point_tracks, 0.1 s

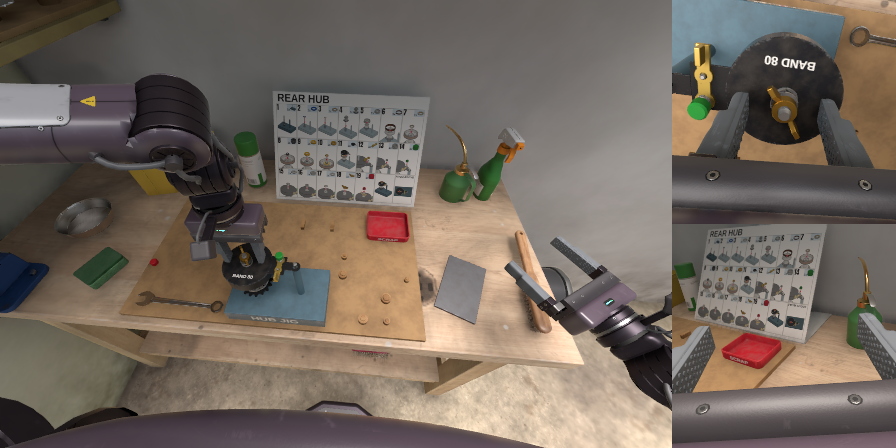R 359 57 479, -44 -70 56, 90 -34 28, 110. L -173 59 507, 0 63 77, -100 -3 2, 53. Base. Camera 622, 0 -63 -78
0: (604.6, 315.3, 0.411)
1: (510.6, 269.5, 0.461)
2: (560.8, 242.1, 0.497)
10: (222.6, 211.7, 0.414)
11: (223.9, 253.6, 0.508)
12: (262.2, 254.7, 0.506)
base: (0.000, 0.000, 0.000)

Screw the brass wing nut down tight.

0: (604.5, 315.3, 0.411)
1: (510.5, 269.5, 0.461)
2: (560.7, 242.1, 0.497)
10: (222.7, 211.8, 0.414)
11: (234.4, 254.1, 0.507)
12: (251.8, 254.3, 0.507)
